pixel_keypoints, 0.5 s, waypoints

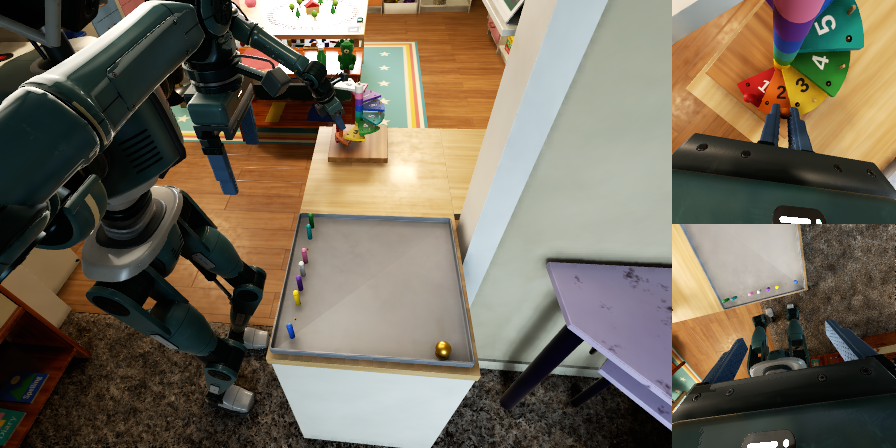R -143 -97 548, 4 68 74, -10 74 -67, 110. L 16 -337 1235, 38 50 78, 42 66 -63, 12. Base. Camera 801, -4 -68 -74

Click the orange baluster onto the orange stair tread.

R384289502417366501393445501 L489308498504352501502347495 B500500500
